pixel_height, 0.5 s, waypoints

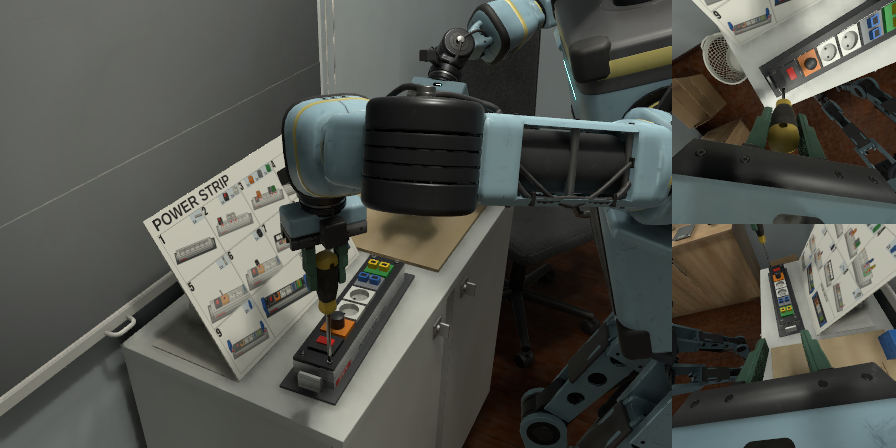R 160 504 1186, -37 62 -70, -89 0 46, 46. L -28 538 760, 0 100 1, 92 0 39, 33. Base. Camera 753, -1 51 86, 100 2 0

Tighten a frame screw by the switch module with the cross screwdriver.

R422135250 L327277213499623500467 B500500500
